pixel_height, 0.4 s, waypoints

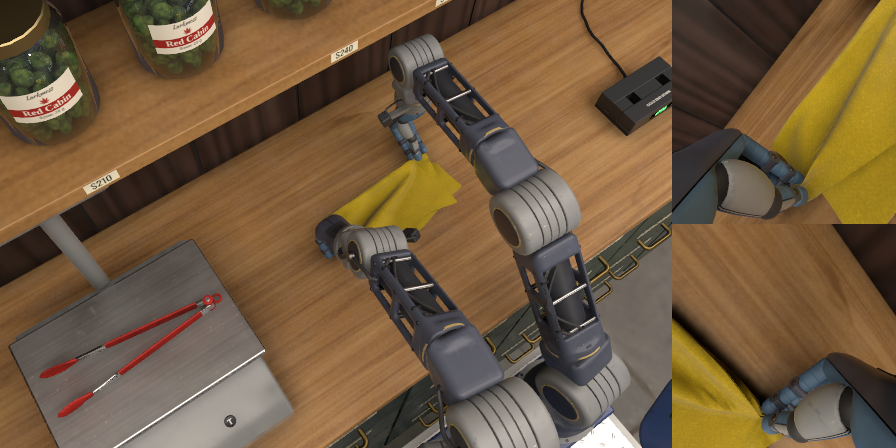R 151 1080 687, 37 75 -56, -41 67 62, 0, tips 9 31 105, 18 39 104, 5 43 107, -11 38 102. L 11 1086 496, 0 100 0, 59 0 -80, 0, tips 13 -33 105, 18 -43 106, 4 -37 105, -11 -38 102. Camera 1099, 0 89 45, 100 -1 0

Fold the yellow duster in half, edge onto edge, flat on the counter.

R412153019t508538479i497482489m499487493r500501500 L339247013499499500500t505466480i498522489m501508495r500499500
